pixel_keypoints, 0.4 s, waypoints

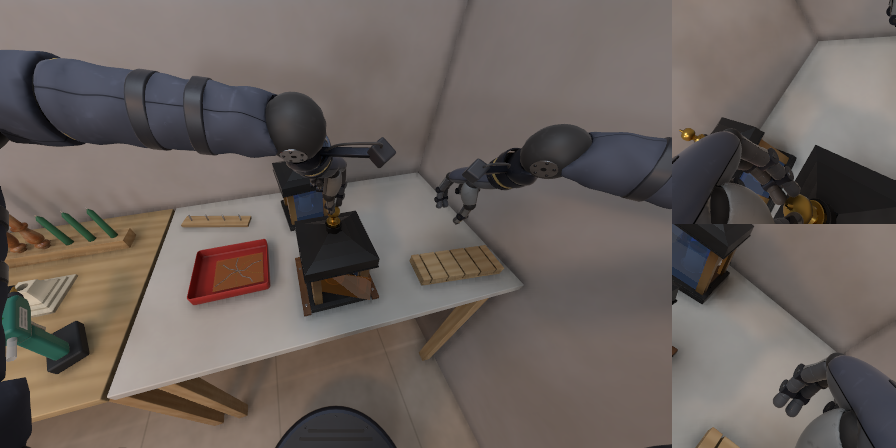R 263 -31 526, -1 71 70, -26 -68 68, 40, tips 15 19 125, 23 74 125, 6 74 125, -10 40 66, -22 39 60. L -5 -40 467, 0 71 71, -26 68 -68, 12, tips 14 -34 124, 23 -60 125, 6 -62 126, -10 -40 67, -22 -39 60. Base. Head 0 45. Camera 590, 0 -71 -70

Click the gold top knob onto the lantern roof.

R634409504620490504605466503t500500500i500500500m500500500r500500499l500500500 L496385498495472505497462491t501494498i500504499m500504498r500499496l501500497 B500500500 E500500
